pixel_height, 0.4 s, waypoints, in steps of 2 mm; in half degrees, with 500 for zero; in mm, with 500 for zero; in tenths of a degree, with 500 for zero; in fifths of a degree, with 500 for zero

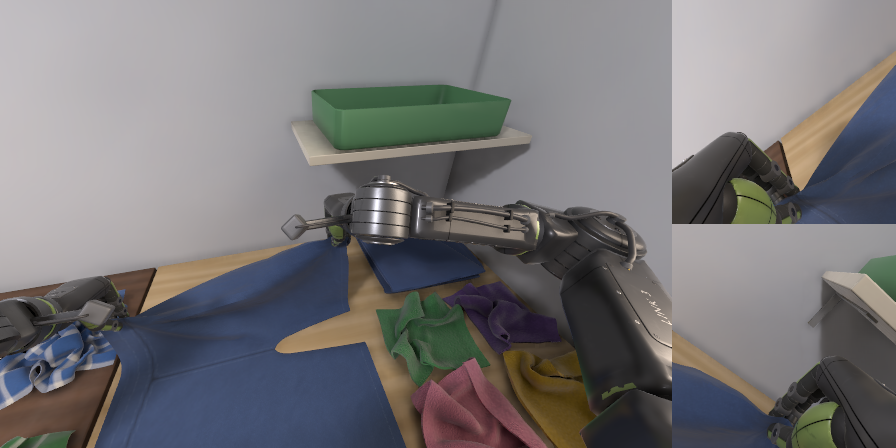R -2 321 411, -8 95 30, -25 -31 92, 0, tips 17 39 124, 22 53 126, 4 52 125, -12 47 122, -28 49 109. L -395 413 289, -5 98 21, 24 21 -95, 1, tips 15 -35 125, 22 -52 126, 3 -51 126, -13 -47 122, -27 -49 109. Base. Head -15 35. Camera 1314, 0 57 82, 100 0 0

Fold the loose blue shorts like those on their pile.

R339240508505500501500t502529486i498481492m501492496r500501500l500500500 L107328455505500502499t504467485i497520492m502509495r500500500l500500500 B500500500
